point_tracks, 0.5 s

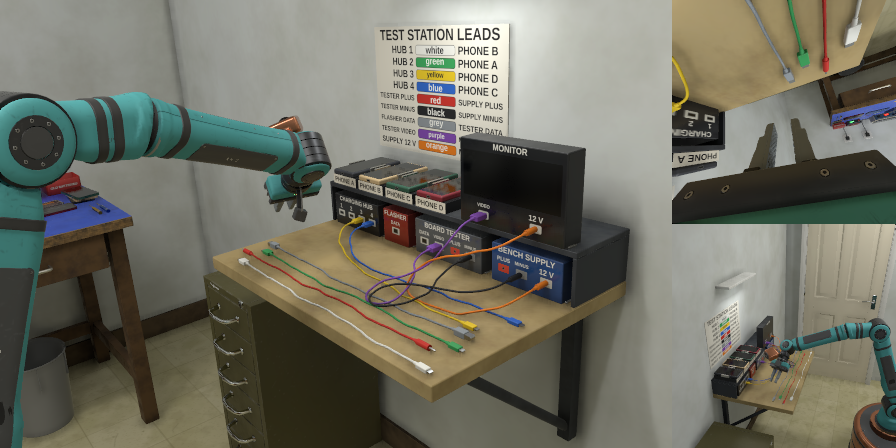R -118 -44 1447, -27 39 88, -91 20 -36, 21. Camera 535, -7 -94 -33
0: (294.3, 179.9, 1.342)
1: (291.6, 202.0, 1.455)
2: (274.7, 205.4, 1.440)

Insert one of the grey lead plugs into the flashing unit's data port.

0: (296.3, 198.6, 1.374)
1: (284.9, 220.7, 1.482)
2: (269.8, 225.2, 1.459)
